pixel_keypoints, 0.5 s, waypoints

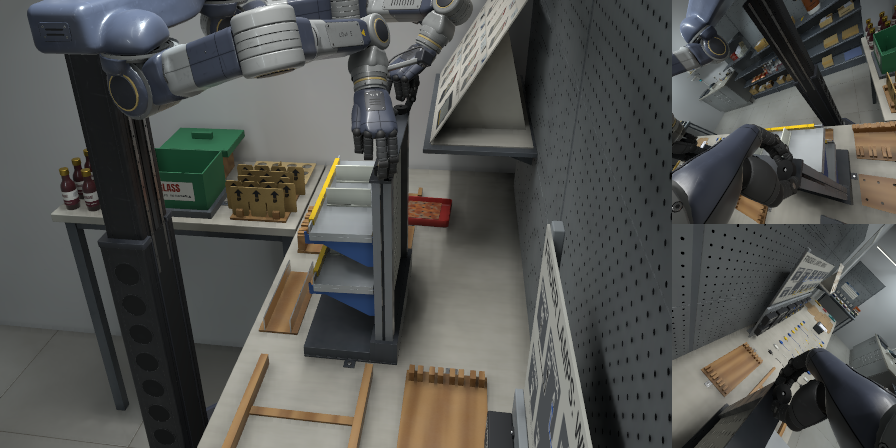R 86 -101 1186, 4 87 49, 8 49 -87, 21, tips 16 30 124, 24 64 125, 7 68 126, -10 42 58, -22 41 52. L 143 -258 1460, 3 87 50, 90 -24 36, 22, tips 18 -28 124, 24 -65 126, 6 -66 125, -10 -43 56, -22 -42 51. Base. Camera 912, -4 -87 -50

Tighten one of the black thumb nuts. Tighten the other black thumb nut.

R545320501539407504552424497t500492500i500509500m499505499r500500504l501499504 L564245499572321505555330493t497507499i500491499m500494501r500502503l500502503 B500500500
